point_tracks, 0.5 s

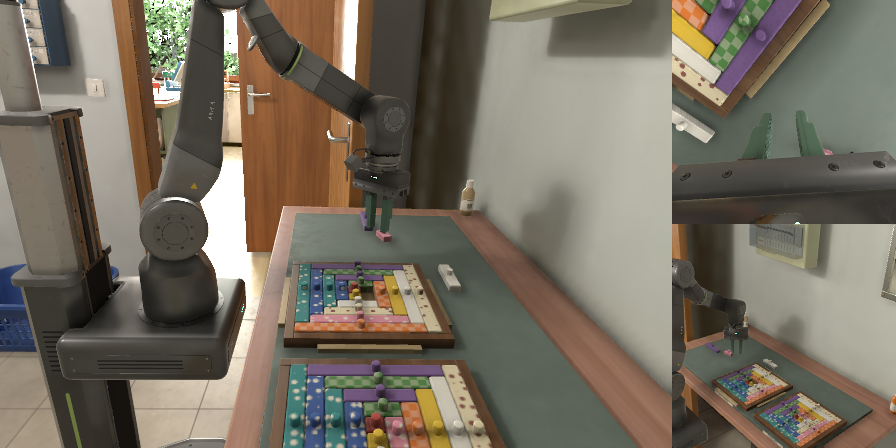R 89 0 918, -4 94 35, -75 -26 60, 26. Base. Camera 427, 4 -93 -36
0: (380.9, 167.7, 0.876)
1: (385.7, 225.8, 0.905)
2: (368.2, 220.3, 0.932)
base: (0.000, 0.000, 0.000)

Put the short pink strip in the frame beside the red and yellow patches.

0: (388.0, 159.9, 0.965)
1: (389.5, 213.6, 0.990)
2: (378.4, 207.4, 1.027)
